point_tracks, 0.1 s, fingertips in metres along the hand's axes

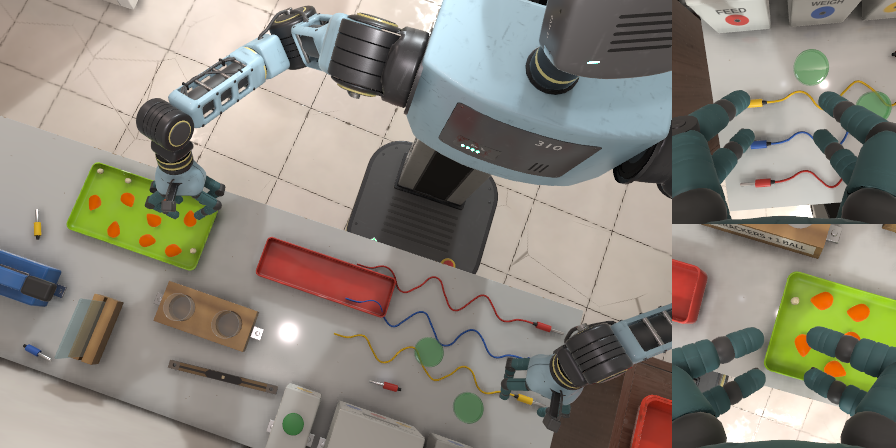R -278 -21 1039, -3 62 78, -100 -4 0, 27, tips 19 -21 109, 19 23 109, -19 23 109, -19 -22 109. L 334 297 954, -17 52 84, -91 -40 7, 53, tips 18 35 131, 19 -34 131, -19 -34 131, -19 35 131. Base. Camera 1136, 1 -20 -98
0: (177.1, 167.9, 0.945)
1: (202.0, 212.3, 1.039)
2: (177.3, 211.4, 1.039)
3 thumb: (0.019, -0.021, 0.109)
4 index: (0.019, 0.023, 0.109)
5 middle: (-0.019, 0.023, 0.109)
6 ring: (-0.019, -0.022, 0.109)
10: (560.8, 373.0, 0.853)
11: (506.1, 383.7, 0.956)
12: (545.1, 401.4, 0.952)
13 thumb: (0.018, 0.035, 0.131)
14 index: (0.019, -0.034, 0.131)
15 middle: (-0.019, -0.034, 0.131)
16 ring: (-0.019, 0.035, 0.131)
base: (0.000, 0.000, 0.000)

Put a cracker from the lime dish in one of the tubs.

0: (175.3, 172.1, 0.961)
1: (198.3, 215.5, 1.055)
2: (177.1, 214.6, 1.055)
3 thumb: (0.019, -0.019, 0.108)
4 index: (0.019, 0.019, 0.107)
5 middle: (-0.019, 0.019, 0.107)
6 ring: (-0.019, -0.019, 0.107)
10: (561.1, 373.0, 0.853)
11: (506.2, 383.6, 0.956)
12: (545.4, 401.4, 0.952)
14 index: (0.019, -0.035, 0.131)
